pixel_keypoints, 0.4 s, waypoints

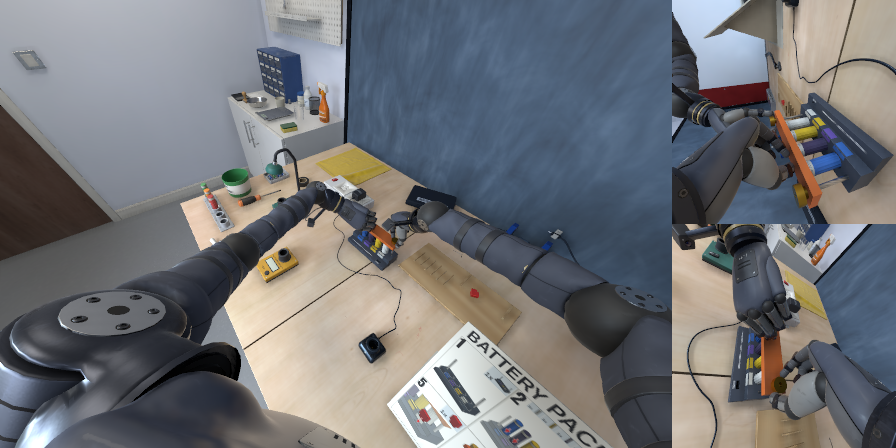R 193 49 745, 0 70 71, -19 -70 69, 16, tips 16 25 125, 15 66 125, 7 45 69, -10 41 62, -22 40 56. L 120 0 804, 68 12 72, -53 -60 60, 1, tips 15 -35 124, 16 -59 125, 7 -43 74, -9 -40 66, -22 -39 60. Base. Head 29 46. Camera 686, 0 -70 -71

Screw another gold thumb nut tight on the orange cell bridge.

R566480503559525509557517499t483508500i516493500m500500499r500500499l500500500 L511496511530499515535507508t500500501i501495500m500500500r500500499l500500499 B500500500
